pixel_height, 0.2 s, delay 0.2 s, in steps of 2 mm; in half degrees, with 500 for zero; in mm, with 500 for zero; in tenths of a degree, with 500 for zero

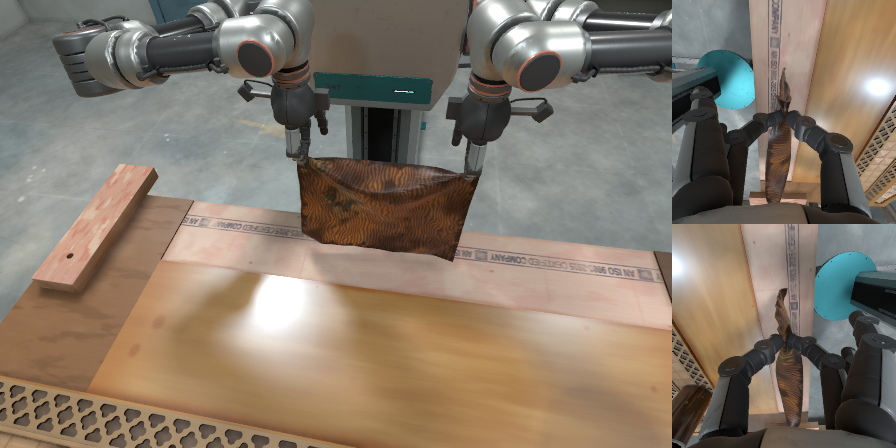R -89 493 593, 0 100 0, 20 0 98, 1, tips 0 -9 145, 23 78 145, 0 9 147, -23 78 145. L 200 494 535, 0 100 0, -20 0 -98, 1, tips 0 11 144, 23 -85 143, 0 -7 146, -23 -77 145. Base. Camera 1456, -4 76 65, 100 6 0

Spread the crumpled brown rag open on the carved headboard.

R299199448500500500499t500516492i500500500m500475486r500500500 L462217448500500500499t500485493i500496497m500522489r500499500 B500500500
